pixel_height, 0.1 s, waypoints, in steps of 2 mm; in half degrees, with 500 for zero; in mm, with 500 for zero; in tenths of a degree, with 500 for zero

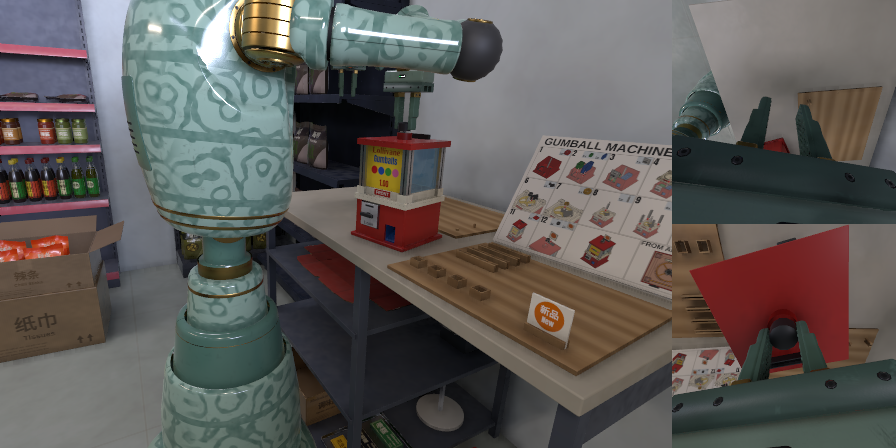R 167 38 957, 0 100 0, -68 0 74, 29. L 37 -44 1394, 0 100 0, 98 0 18, 30. Base. Camera 1143, 1 29 96, 100 -3 0

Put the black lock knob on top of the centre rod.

R404123553499569501498 L346092593500500500500 B499500500
